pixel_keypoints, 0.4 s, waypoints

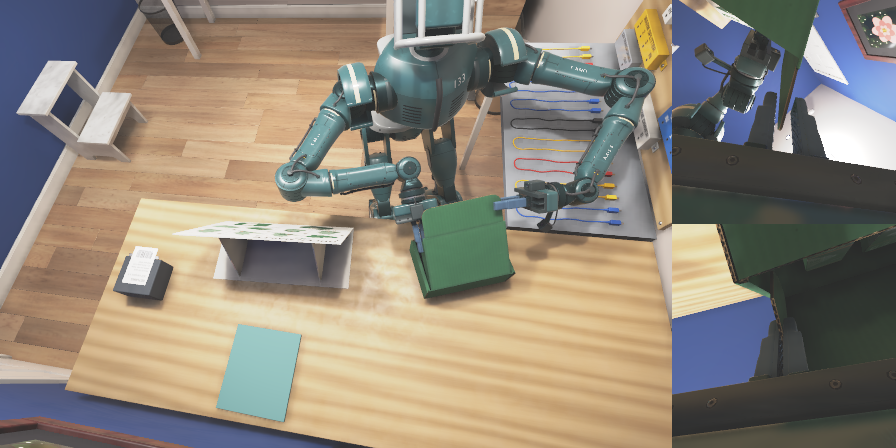R 229 61 944, 20 98 1, 97 -20 -10, 2. L 398 -48 888, -99 15 0, 3 24 -97, 17. Base. Camera 1035, -11 -40 -91

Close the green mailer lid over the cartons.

R576468501582534503587533504 L706459500661471505656468495 B500500500
